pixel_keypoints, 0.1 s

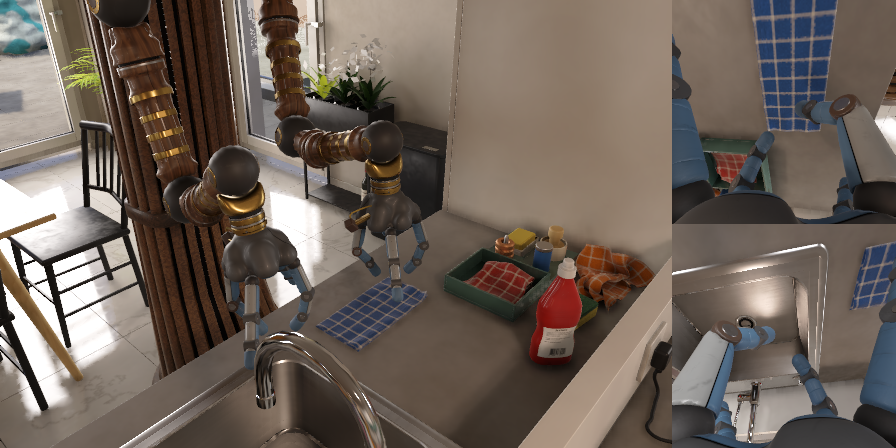R -103 175 1012, 22 93 31, 96 -16 -22, 41, tips 0 -30 179, 146 0 158, 0 30 179, -146 0 158. L 121 93 1241, 11 90 41, -99 10 5, 48, tips 0 34 179, 146 0 158, 0 -34 179, -146 0 158. Base. Camera 1686, -3 -88 -48

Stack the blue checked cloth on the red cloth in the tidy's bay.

R424555500424650500458643499t500499500i501500499m499500500r500500499 L548494498538573496565565503i500500500m500500500r500500500 B500500500
